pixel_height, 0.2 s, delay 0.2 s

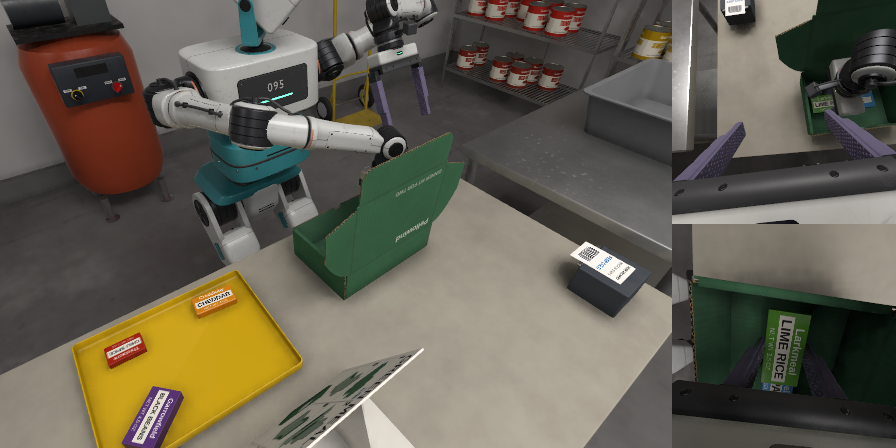R 121 699 794, -1 100 0, 64 0 -77, 57. L 185 455 946, 30 89 -35, -76 0 -64, 128. Base. Camera 734, 1 65 76, 100 -1 0

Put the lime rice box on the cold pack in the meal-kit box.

R378230030500499500490 L406117280 B500500500
